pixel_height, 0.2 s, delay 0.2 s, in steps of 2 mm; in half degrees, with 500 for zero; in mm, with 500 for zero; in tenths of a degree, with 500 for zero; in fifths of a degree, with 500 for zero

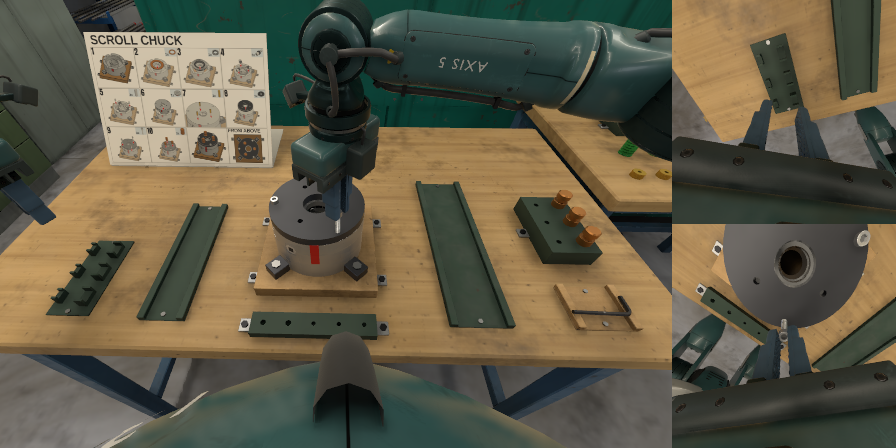R 2 296 309, 0 100 -1, 61 0 79, 11. L -433 304 312, 0 100 1, 86 1 -52, 29. Base. Head 2 47. Camera 1331, 0 73 68, 100 0 0

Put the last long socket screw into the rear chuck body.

R336211513500500500489
